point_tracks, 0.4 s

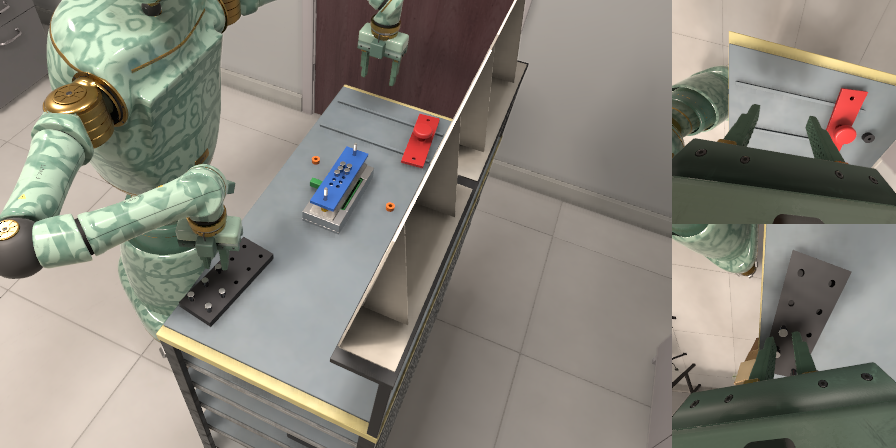R -235 75 1109, -5 63 77, 100 8 0, 24. L 107 -373 1418, -5 64 77, 90 36 -23, 65. Base. Camera 984, 4 -63 -77
0: (207.4, 222.5, 1.016)
1: (204.0, 260.2, 1.109)
2: (226.2, 262.0, 1.109)
10: (383.3, 31.7, 1.326)
11: (393.4, 79.7, 1.408)
12: (362.1, 69.6, 1.428)
base: (0.000, 0.000, 0.000)

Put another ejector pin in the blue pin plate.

0: (208.0, 226.6, 1.024)
1: (204.5, 263.7, 1.117)
2: (226.6, 265.4, 1.117)
